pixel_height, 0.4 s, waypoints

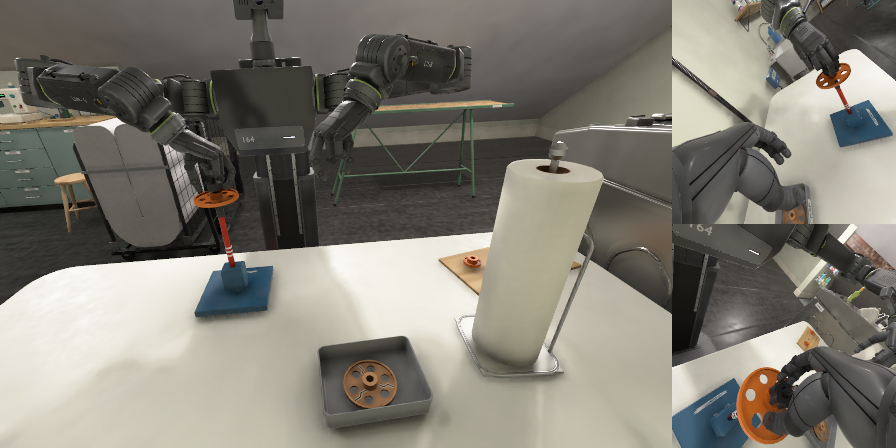R -265 206 606, -3 100 -1, 92 3 38, 39, tips 13 14 104, 20 65 106, 6 65 105, -8 34 55, -18 33 50. L -10 164 542, 0 100 0, 84 0 55, 38, tips 13 -14 105, 20 -64 106, 5 -64 105, -9 -34 56, -18 -32 50. Base. Camera 487, -2 45 89, 100 4 0

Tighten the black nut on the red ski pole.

R213183283502417498499t500500501i500501500m500500500r500500500l500500499 L334169323500500500501t500500500m500500500r500500500l500500499 B500500500
